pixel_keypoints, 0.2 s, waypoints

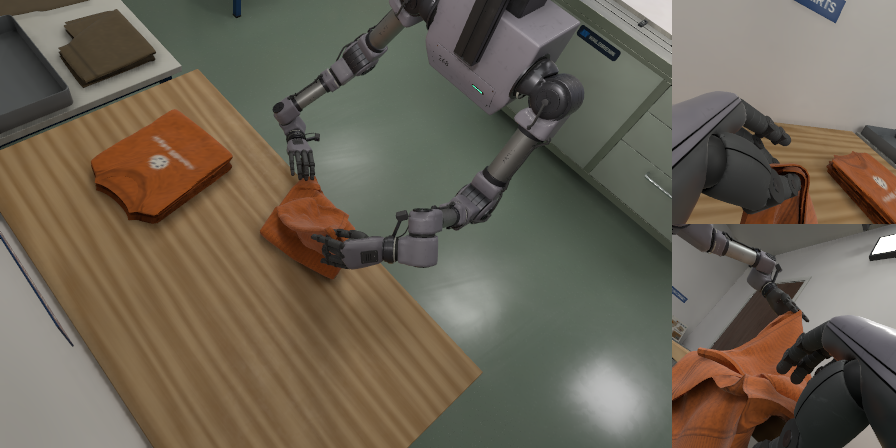R -94 -149 1694, 8 100 -2, 23 -3 -97, 65, tips 15 7 124, 24 87 125, 5 87 125, -14 87 122, -36 87 109. L -10 24 1272, -64 -33 69, 76 -38 52, 13, tips 17 -44 123, 25 -94 128, 5 -51 128, -13 -69 122, -37 -90 109. Base. Camera 1362, 16 -53 -84

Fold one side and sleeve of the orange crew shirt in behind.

R467376500468434503473428497t500499500i500500500m500501500r500499500l500500500 L524547488494517486488522491t499492497i501498500m500508496l500500500 B500500500
